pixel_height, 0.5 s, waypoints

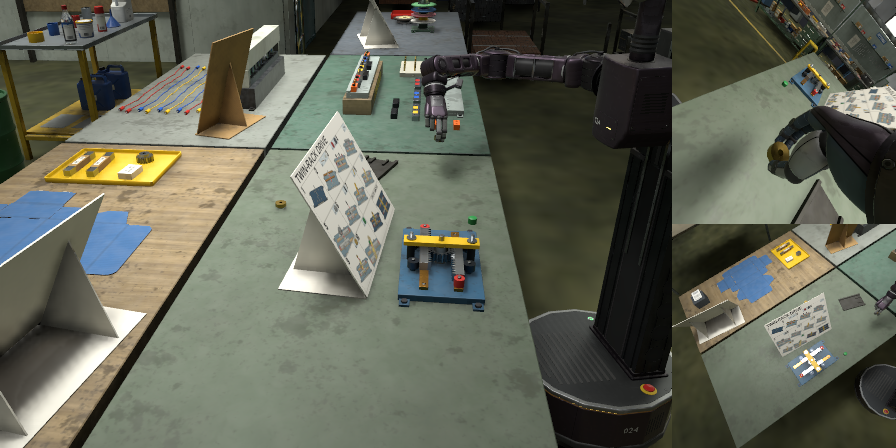R 291 624 1738, 1 100 0, -2 0 -100, 21, tips 12 21 104, 19 55 105, 5 55 105, -8 35 47, -18 35 43. Base. Camera 739, -1 46 89, 100 2 0

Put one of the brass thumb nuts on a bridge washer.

R437136116500496501485t503525491i498487495m500489495r500500500l500500500 B500500500
